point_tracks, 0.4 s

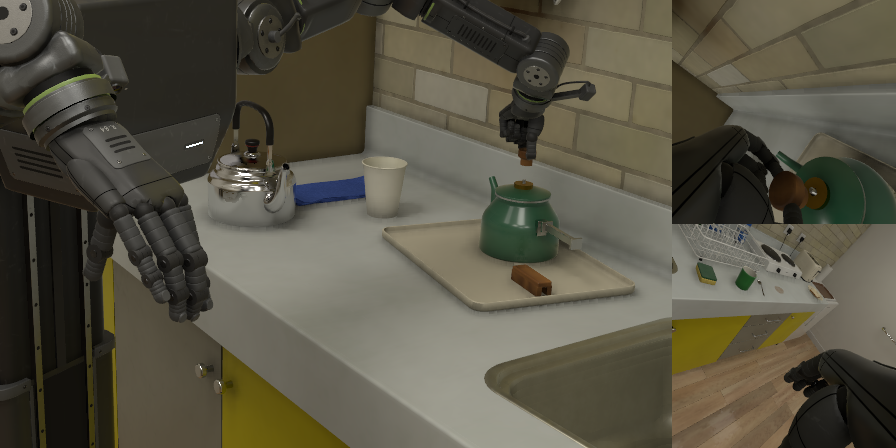R -136 42 780, -4 95 31, 84 20 -50, 81, tips 13 -10 103, 18 89 104, 3 90 105, -11 90 102, -24 88 86. L 315 -111 1819, -5 95 31, 7 31 -95, 14, tips 14 -20 91, 15 -57 92, 6 -37 53, -8 -35 47, -18 -35 42. Base. Camera 626, 4 -95 -31
0: (140.5, 117.5, 0.742)
1: (92.3, 266.8, 0.805)
2: (198.5, 299.0, 0.754)
3: (0.013, -0.010, 0.103)
4: (0.018, 0.089, 0.104)
5: (0.003, 0.090, 0.105)
6: (-0.011, 0.090, 0.102)
7: (-0.024, 0.088, 0.086)
10: (531.6, 85.0, 1.782)
11: (526.7, 159.0, 1.802)
12: (522.0, 153.9, 1.835)
13: (0.014, -0.020, 0.091)
14: (0.015, -0.057, 0.092)
15: (0.006, -0.037, 0.053)
16: (-0.008, -0.035, 0.047)
17: (-0.018, -0.035, 0.042)
base: (0.000, 0.000, 0.000)

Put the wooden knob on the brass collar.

0: (139.9, 117.8, 0.742)
1: (91.9, 267.1, 0.805)
2: (198.0, 299.3, 0.754)
10: (532.1, 83.9, 1.797)
11: (526.8, 156.1, 1.825)
12: (523.5, 153.1, 1.844)
13: (0.015, -0.029, 0.087)
14: (0.016, -0.048, 0.088)
15: (0.006, -0.037, 0.054)
16: (-0.008, -0.035, 0.048)
17: (-0.018, -0.036, 0.042)
